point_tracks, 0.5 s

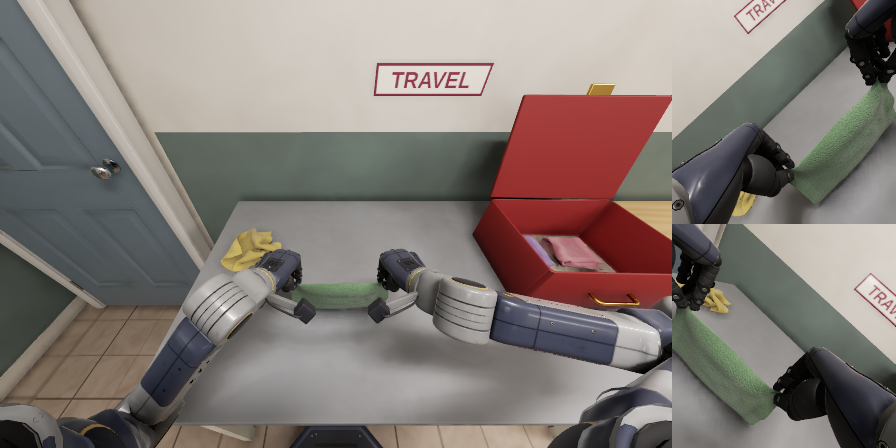R 114 133 524, -6 55 84, -23 -82 52, 0, tips 15 38 124, 22 53 126, 3 51 125, -12 47 122, -28 49 110. L -96 134 526, 7 55 83, -24 82 -52, 0, tips 14 -39 124, 21 -51 126, 2 -49 125, -12 -47 122, -28 -49 110. Base. Head 0 42. Camera 1405, 0 -74 -67
0: (399.1, 258.4, 0.424)
1: (385.1, 283.8, 0.519)
2: (382.2, 275.6, 0.529)
3: (0.015, 0.038, 0.124)
4: (0.022, 0.053, 0.126)
5: (0.003, 0.051, 0.125)
6: (-0.012, 0.047, 0.122)
7: (-0.028, 0.049, 0.110)
10: (280.4, 258.8, 0.426)
11: (292.7, 284.1, 0.521)
12: (295.6, 276.0, 0.531)
13: (0.014, -0.039, 0.124)
14: (0.021, -0.051, 0.126)
15: (0.002, -0.049, 0.125)
16: (-0.012, -0.047, 0.122)
17: (-0.028, -0.049, 0.110)
base: (0.000, 0.000, 0.000)
head: (0.001, 0.733)

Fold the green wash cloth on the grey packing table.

0: (398.3, 277.7, 0.429)
1: (384.7, 299.4, 0.524)
2: (381.8, 291.0, 0.534)
3: (0.020, 0.074, 0.106)
4: (0.019, 0.030, 0.116)
5: (0.005, 0.042, 0.120)
6: (-0.012, 0.048, 0.122)
7: (-0.028, 0.050, 0.110)
10: (281.1, 278.3, 0.430)
11: (293.2, 299.7, 0.525)
12: (296.0, 291.4, 0.535)
13: (0.020, -0.074, 0.106)
14: (0.019, -0.028, 0.115)
15: (0.005, -0.040, 0.120)
17: (-0.028, -0.050, 0.110)
